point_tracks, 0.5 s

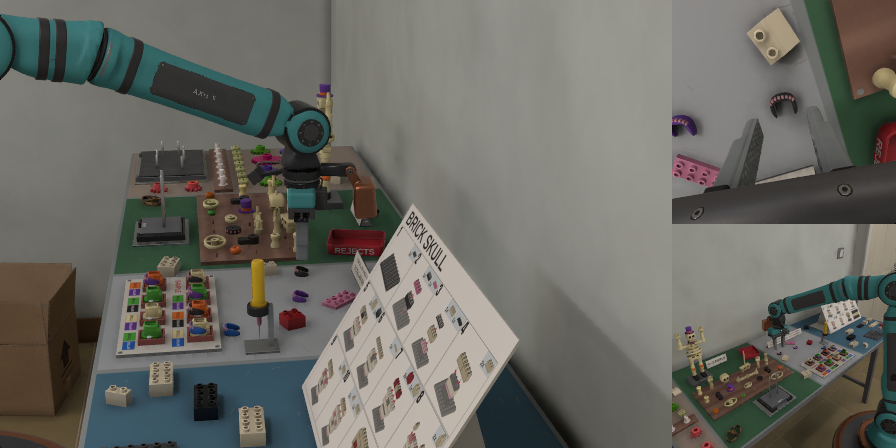R -61 44 1713, 0 95 32, -2 -32 95, 40. Base. Camera 641, 0 -95 -32
0: (301.0, 183.8, 1.675)
1: (301.2, 253.3, 1.684)
2: (301.8, 241.9, 1.742)
base: (0.000, 0.000, 0.000)

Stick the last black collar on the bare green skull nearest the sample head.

0: (301.3, 190.7, 1.679)
1: (301.1, 260.0, 1.688)
2: (301.6, 248.4, 1.746)
